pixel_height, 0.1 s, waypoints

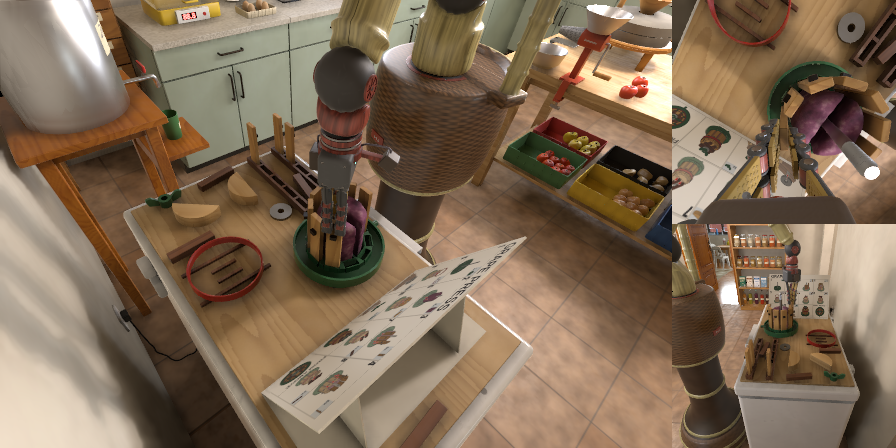R 28 488 457, 1 100 0, 23 0 97, 11. Base. Camera 674, 4 73 68, 100 -6 0

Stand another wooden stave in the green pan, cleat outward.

R334224178501499502490 B501500500
